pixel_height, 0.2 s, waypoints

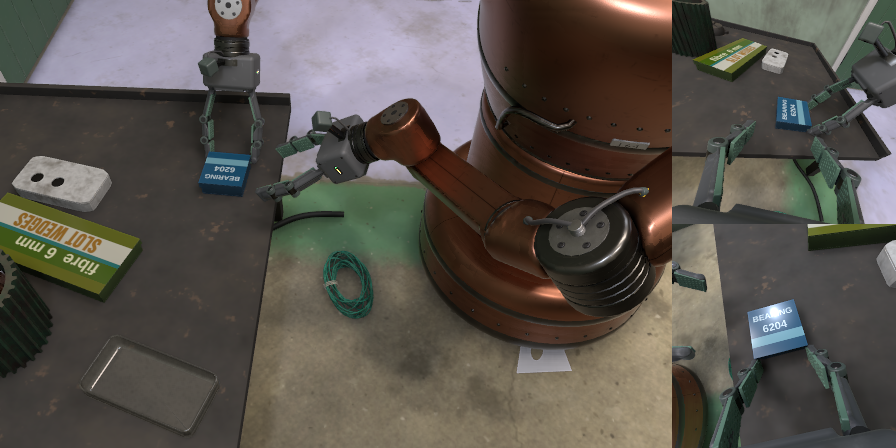R -200 838 830, -6 86 -51, -99 0 12, 75. L -104 785 728, -79 57 22, 27 0 96, 95. Camera 861, 0 79 61, 100 0 0

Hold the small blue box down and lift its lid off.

R241154022500515500498 L276170076501499500500
